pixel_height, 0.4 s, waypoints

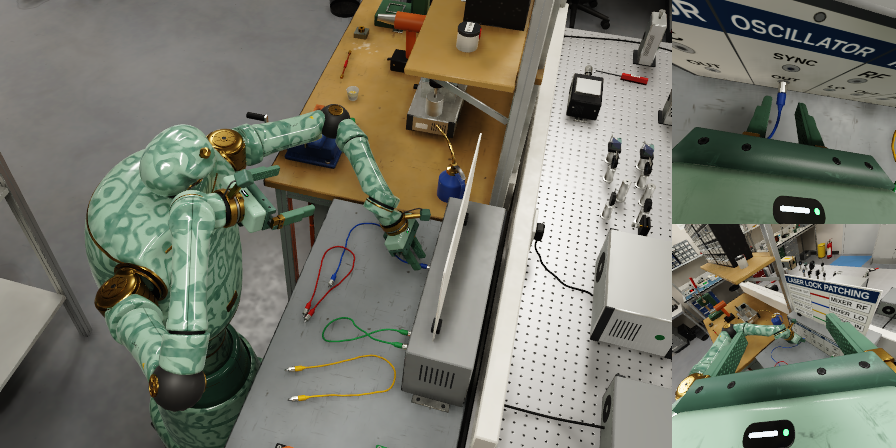R -101 910 899, 76 29 58, 58 8 -81, 110. L 198 1397 1118, 49 85 -21, -36 -2 -93, 34. Base. Camera 1475, -1 75 67, 100 1 0

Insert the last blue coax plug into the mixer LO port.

R289190566 L397256096500546500500 B501500499
